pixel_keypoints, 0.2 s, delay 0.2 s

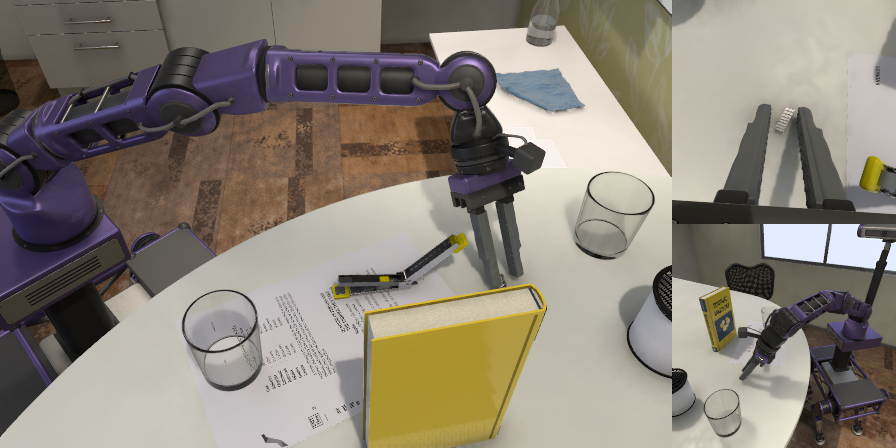R 214 60 745, 26 93 25, -90 33 -29, 23. Camera 605, -3 -69 -72

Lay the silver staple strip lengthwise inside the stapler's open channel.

R648445503679569503652587503
